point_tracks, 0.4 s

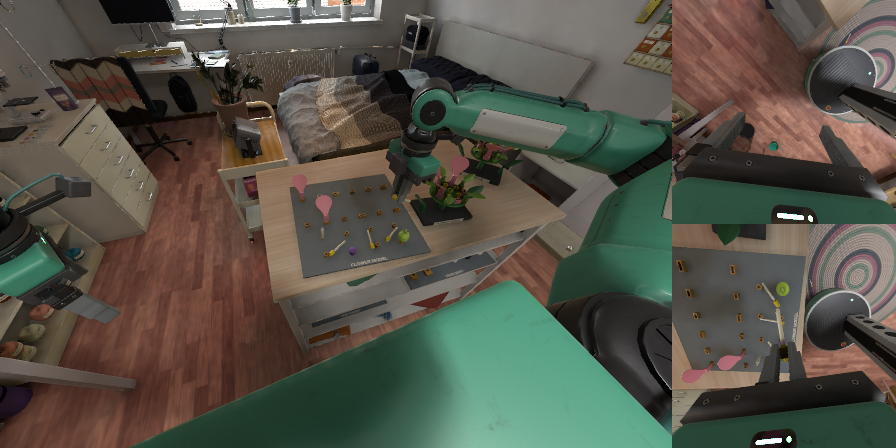R 153 -72 550, -8 67 74, 45 68 -57, 12. L -385 105 351, -1 65 76, 82 44 -37, 110. Base. Camera 1443, 1 -65 -76
0: (414.1, 149.2, 0.461)
1: (393.6, 189.9, 0.559)
2: (401.6, 197.9, 0.540)
10: (3.9, 246.5, 0.260)
11: (107.4, 314.9, 0.327)
12: (72.9, 268.8, 0.375)
base: (0.000, 0.000, 0.000)

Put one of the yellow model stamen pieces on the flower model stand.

0: (470.7, 123.5, 0.492)
1: (429.4, 163.2, 0.578)
2: (432.1, 167.9, 0.565)
10: (4.1, 246.3, 0.260)
11: (107.4, 314.8, 0.327)
12: (72.9, 268.7, 0.375)
